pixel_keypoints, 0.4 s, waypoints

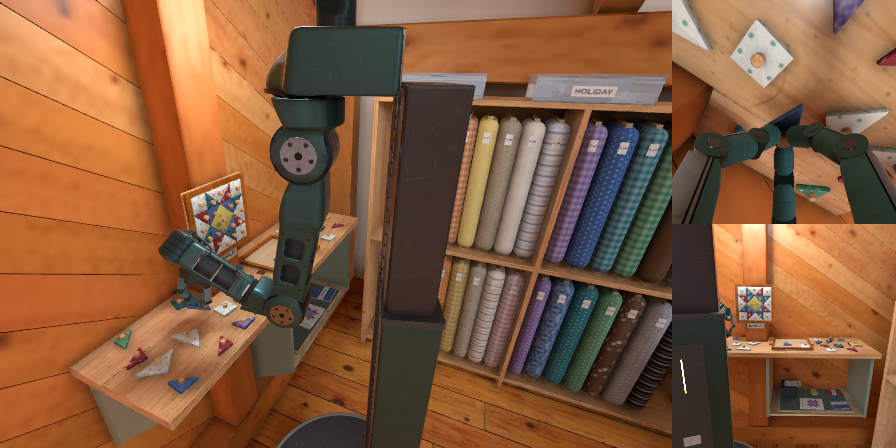R -373 208 875, -24 82 53, -31 45 -84, 8, tips 0 -13 152, 10 6 151, -11 6 151. Base. Camera 635, 1 -91 -42

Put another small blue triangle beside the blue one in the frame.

R413532610415575601410580613t500512494i486492491m515491490 B500500500
